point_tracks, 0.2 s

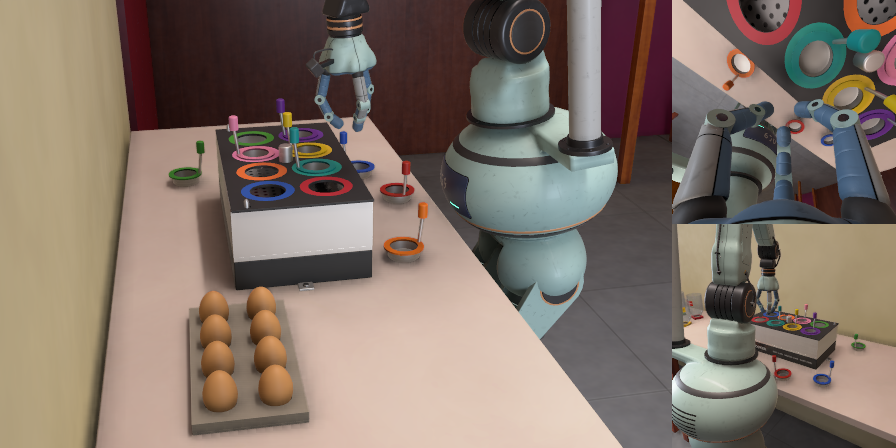R 27 -180 1456, 8 90 42, -40 -36 84, 29, tips 0 -22 146, 19 11 146, -20 11 146. Base. Camera 655, -1 -91 -41
0: (345.7, 50.4, 1.405)
1: (356.7, 122.7, 1.436)
2: (344.9, 115.5, 1.477)
3: (0.000, -0.022, 0.146)
4: (0.019, 0.011, 0.146)
5: (-0.020, 0.011, 0.146)
base: (0.000, 0.000, 0.000)

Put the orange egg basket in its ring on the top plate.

0: (372.6, 66.9, 1.390)
1: (383.6, 139.5, 1.422)
2: (371.2, 131.5, 1.463)
4: (0.020, 0.011, 0.146)
